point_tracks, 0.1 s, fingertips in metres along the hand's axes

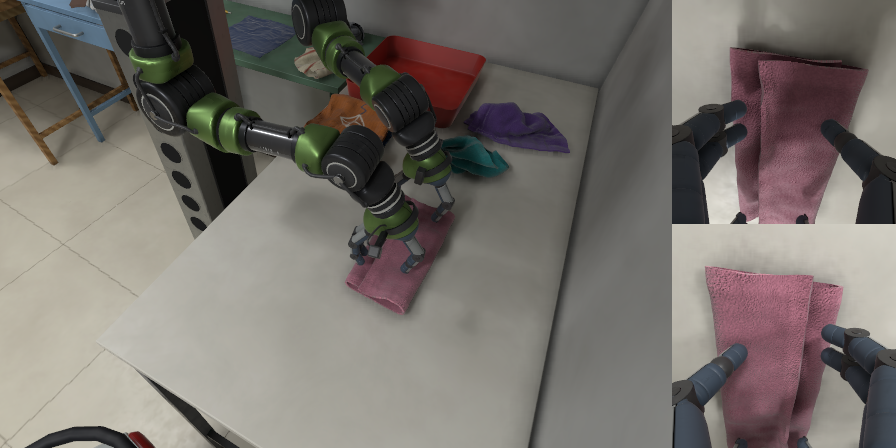R 89 68 742, -1 65 76, -94 -26 21, 65, tips 0 -42 145, 12 41 146, -12 41 146. L 169 -34 830, -1 65 76, 87 38 -32, 66, tips 0 42 146, 12 -41 147, -12 -41 146. Base. Camera 659, 0 -65 -76
0: (390.3, 216.5, 0.651)
1: (405.1, 265.8, 0.733)
2: (360.8, 253.1, 0.750)
3 thumb: (0.000, -0.042, 0.145)
4 index: (0.012, 0.041, 0.146)
5 middle: (-0.012, 0.041, 0.146)
10: (426.4, 162.8, 0.739)
11: (435.3, 214.6, 0.817)
12: (396.9, 199.5, 0.844)
13 thumb: (0.000, 0.042, 0.146)
14 index: (0.012, -0.041, 0.147)
15 middle: (-0.012, -0.041, 0.146)
base: (0.000, 0.000, 0.000)

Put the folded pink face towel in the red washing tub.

0: (389.7, 221.7, 0.662)
1: (405.1, 269.8, 0.743)
2: (361.1, 257.6, 0.761)
10: (425.4, 168.2, 0.749)
11: (434.5, 219.1, 0.825)
12: (396.4, 203.9, 0.853)
